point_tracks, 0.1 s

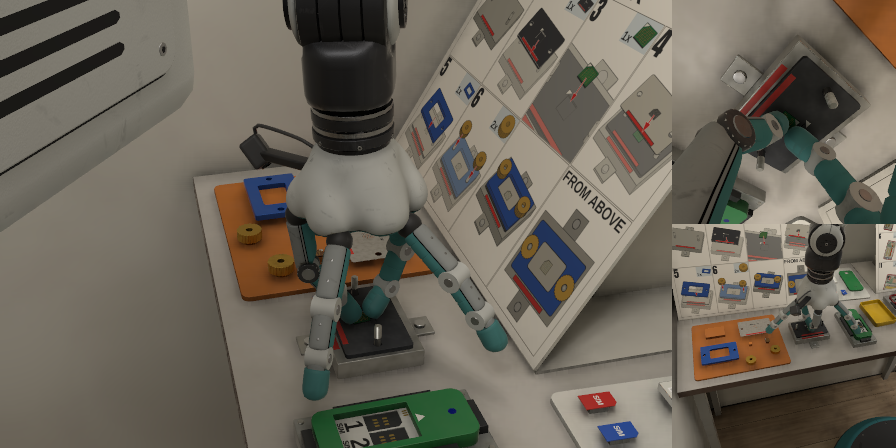R 22 67 669, 6 87 50, 100 -5 -2, 74, tips 0 -9 147, 112 -36 130, 4 8 146, -69 95 129, -111 -36 130. Camera 427, -1 -87 -50
0: (354.6, 173.4, 0.609)
1: (304.4, 307.6, 0.670)
2: (418.8, 301.7, 0.667)
3: (0.000, -0.009, 0.147)
4: (0.112, -0.036, 0.130)
5: (0.004, 0.008, 0.146)
6: (-0.069, 0.095, 0.129)
7: (-0.111, -0.036, 0.130)

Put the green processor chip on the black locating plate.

0: (354.7, 173.8, 0.609)
1: (298.8, 308.2, 0.670)
2: (424.5, 301.8, 0.667)
3: (0.000, -0.017, 0.147)
5: (0.008, 0.013, 0.147)
6: (-0.069, 0.095, 0.130)
